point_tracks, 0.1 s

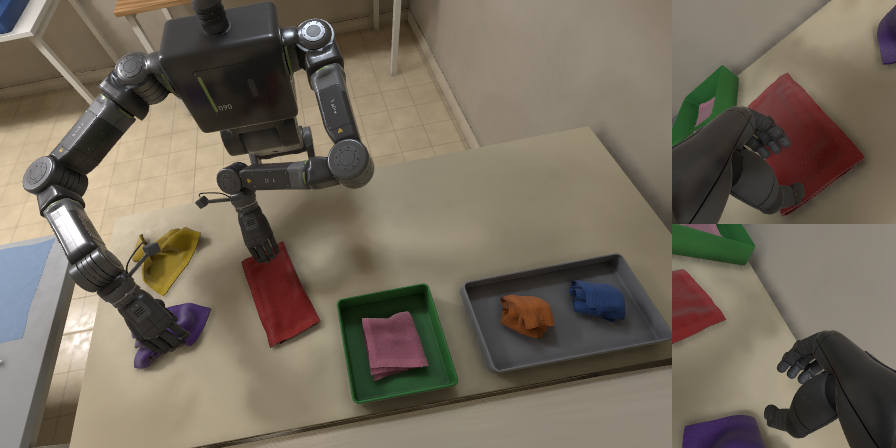R -376 246 794, 15 54 83, 68 56 -48, 42, tips 15 19 124, 21 75 125, 4 76 125, -12 76 121, -27 78 109. L -215 73 953, 12 53 84, -31 -78 54, 45, tips 15 -17 124, 21 -77 126, 4 -77 125, -12 -78 122, -28 -80 109. Base. Camera 910, -10 -49 -87
0: (146.0, 310.1, 0.695)
1: (171.7, 317.3, 0.809)
2: (183.2, 335.5, 0.780)
3: (0.015, 0.019, 0.124)
4: (0.021, 0.075, 0.125)
5: (0.004, 0.076, 0.125)
6: (-0.012, 0.076, 0.121)
7: (-0.027, 0.078, 0.109)
10: (245.4, 226.7, 0.852)
11: (257.9, 239.2, 0.970)
12: (262.1, 258.1, 0.935)
13: (0.015, -0.017, 0.124)
14: (0.021, -0.077, 0.126)
15: (0.004, -0.077, 0.125)
16: (-0.012, -0.078, 0.122)
17: (-0.028, -0.080, 0.109)
base: (0.000, 0.000, 0.000)

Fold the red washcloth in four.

0: (124.1, 305.9, 0.698)
1: (153.3, 315.4, 0.810)
2: (164.9, 331.5, 0.781)
3: (0.015, 0.020, 0.124)
4: (0.021, 0.074, 0.125)
5: (0.004, 0.075, 0.125)
6: (-0.012, 0.075, 0.121)
7: (-0.027, 0.077, 0.109)
10: (246.5, 229.8, 0.856)
11: (258.4, 242.3, 0.974)
12: (263.4, 260.9, 0.939)
13: (0.015, -0.016, 0.124)
16: (-0.012, -0.077, 0.122)
